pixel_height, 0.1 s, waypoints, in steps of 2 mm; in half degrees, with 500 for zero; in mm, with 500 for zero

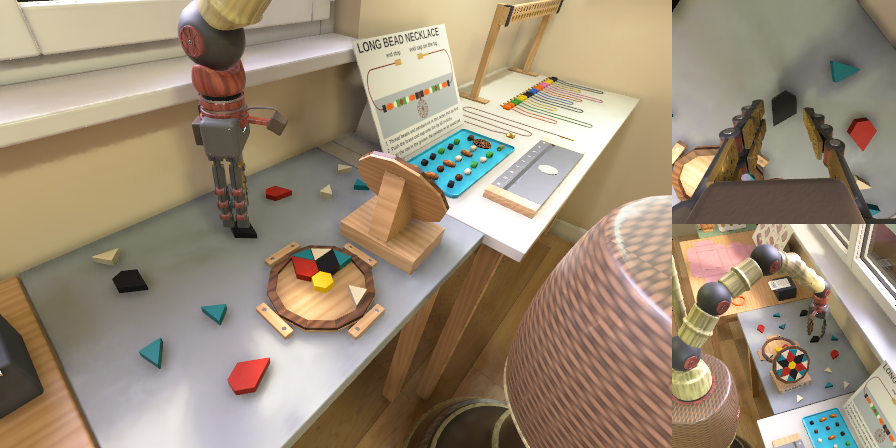R -156 382 494, -1 100 0, -1 0 100, 49. Camera 1202, 3 64 77, 100 -5 0

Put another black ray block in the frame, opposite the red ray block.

R238208408500502500500
